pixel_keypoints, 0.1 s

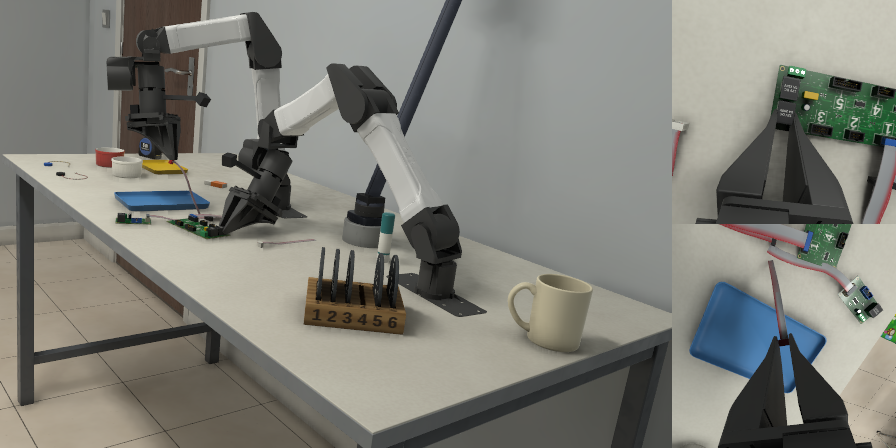R -359 -153 1480, 3 100 8, -25 8 -96, 11. L -226 6 1359, -44 88 -17, -73 -24 64, 14. Camera 387, 11 -96 -25

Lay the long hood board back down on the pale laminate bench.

R335316508340397500334397508 L414426503383500501391504506
